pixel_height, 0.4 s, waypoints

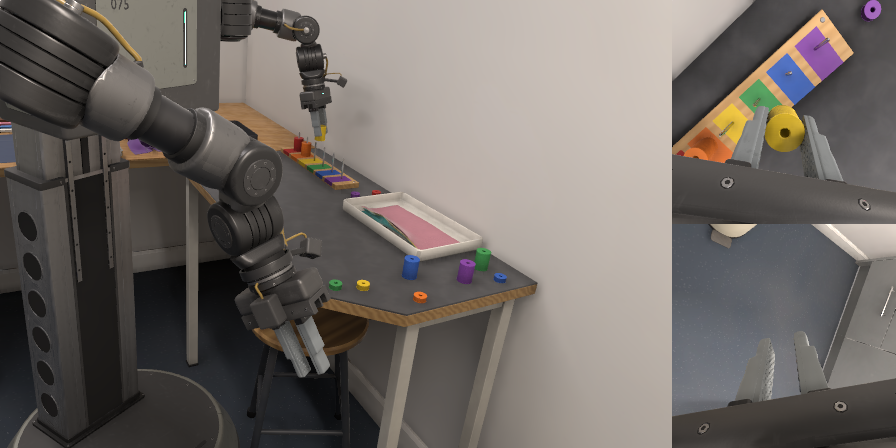R 14 472 623, 48 85 -22, 77 -53 -35, 21. L -2 429 1670, 24 97 -11, -41 0 -91, 31. Base. Camera 563, 4 40 92, 100 -10 0

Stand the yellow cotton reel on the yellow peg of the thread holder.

R310363090 L316126125500485500490 B500500500
